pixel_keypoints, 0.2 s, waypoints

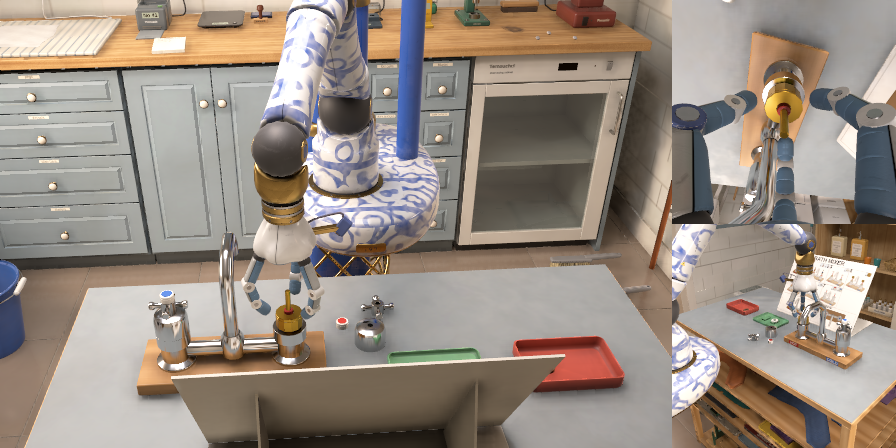R -73 117 1075, 1 86 50, -22 49 -84, 56, tips 0 -37 146, 32 16 147, -30 19 146. Base. Camera 1616, -1 -86 -51

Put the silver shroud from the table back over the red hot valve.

R448473479458556483445601478t500499500i501503500m498501500 B500500500
